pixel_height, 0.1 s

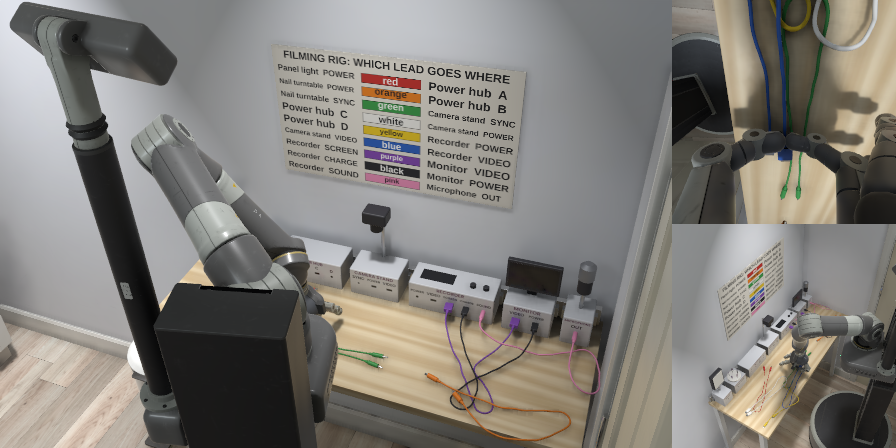R -141 1281 1256, 10 100 0, 38 -4 93, 0, tips 0 -10 157, 30 118 162, 0 12 159, -30 119 161. Base. Camera 1312, -3 59 81, 100 6 0

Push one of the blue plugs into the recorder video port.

R308338046500500500501t500504498i500493505m500493496r500492506 B500500500
